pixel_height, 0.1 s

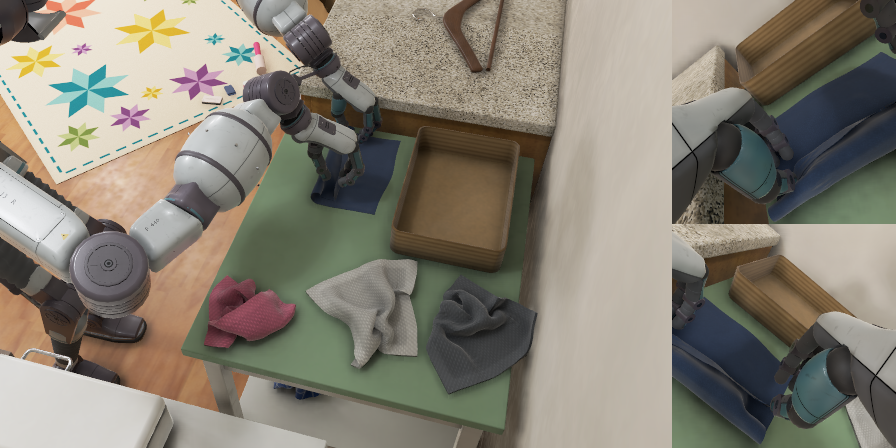R -9 998 999, 0 100 0, 100 0 -8, 16, tips 21 40 153, 30 76 154, 6 76 154. L 37 1052 1191, 0 100 0, -96 0 28, 16, tips 22 -40 153, 30 -77 155, 6 -76 155. Camera 1079, 0 76 65, 100 1 0

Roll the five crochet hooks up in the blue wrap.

R334173081500500500505t500496500i500503500m500503500 L353131029500500500501t500500500i500500500m500500500
